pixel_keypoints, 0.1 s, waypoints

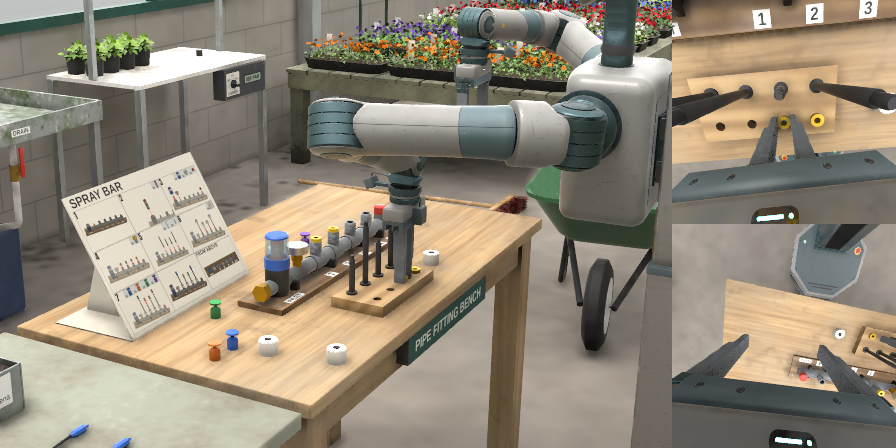R 327 -224 2554, 0 95 31, -44 27 -86, 128. L 144 110 2274, 0 95 31, 43 -28 86, 23. Base. Camera 842, 0 -95 -31

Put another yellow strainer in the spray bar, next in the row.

R636287500643352500623370500 L568468495567547490564550499 B501499500
